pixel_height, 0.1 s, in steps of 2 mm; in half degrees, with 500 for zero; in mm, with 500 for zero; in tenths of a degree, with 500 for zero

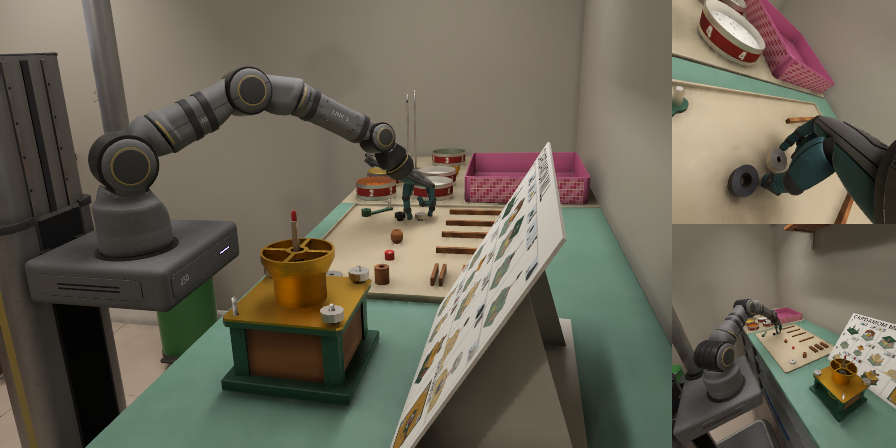R 176 381 1316, 0 100 0, 96 0 29, 24, tips 13 14 105, 13 65 105, 5 36 62. Base. Camera 1203, -2 29 96, 100 6 0

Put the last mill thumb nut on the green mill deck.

R419213411500500500499t500502500i500499500m500500500 B500500500
